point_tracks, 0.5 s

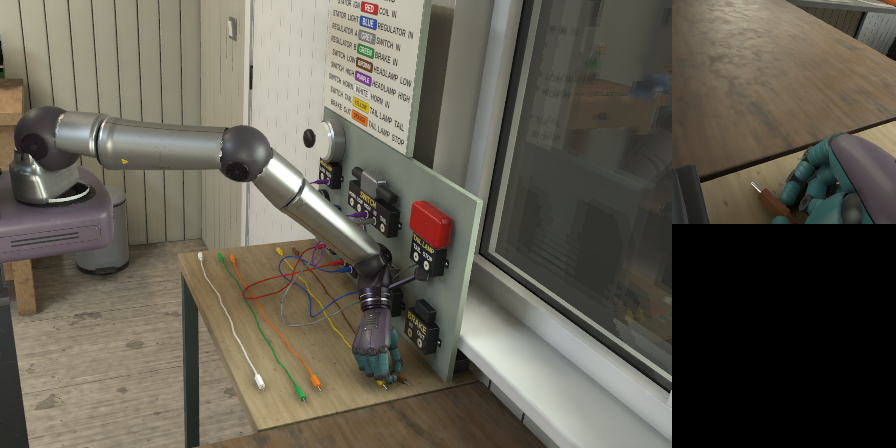R 112 296 1233, 32 93 17, -37 29 -88, 4, tips 18 32 107, 18 57 109, 7 44 74, -10 40 66, -21 39 59. Base. Camera 742, 7 -92 -39
0: (374.4, 321.9, 1.212)
1: (395.9, 376.0, 1.244)
2: (392.3, 382.3, 1.223)
3: (0.018, 0.032, 0.107)
4: (0.018, 0.057, 0.109)
5: (0.007, 0.044, 0.074)
6: (-0.010, 0.040, 0.066)
7: (-0.021, 0.039, 0.059)
base: (0.000, 0.000, 0.000)

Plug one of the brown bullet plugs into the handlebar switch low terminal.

0: (374.3, 322.0, 1.212)
1: (395.6, 376.6, 1.242)
2: (392.5, 382.0, 1.224)
3: (0.018, 0.037, 0.104)
4: (0.020, 0.052, 0.106)
5: (0.007, 0.044, 0.071)
6: (-0.010, 0.040, 0.062)
7: (-0.021, 0.039, 0.056)
